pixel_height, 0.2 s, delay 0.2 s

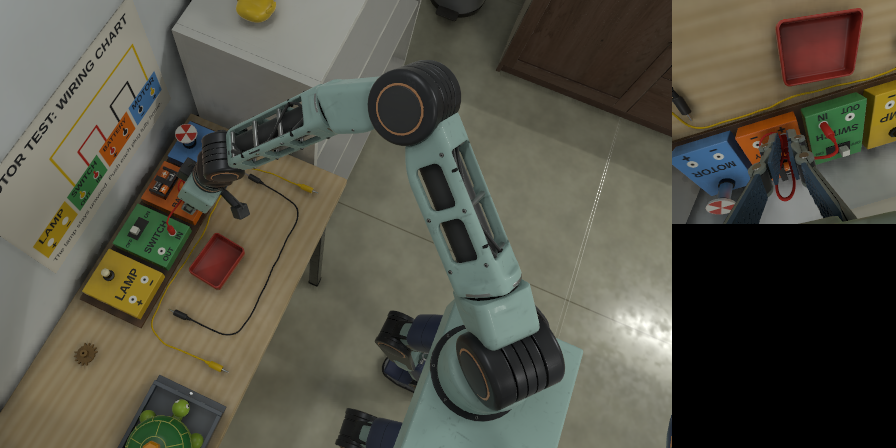R -237 1073 454, -36 93 11, -41 -5 -91, 12. Base. Camera 1140, 5 93 36, 100 -5 0

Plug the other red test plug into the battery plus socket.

R191202067500500500512 B500500500
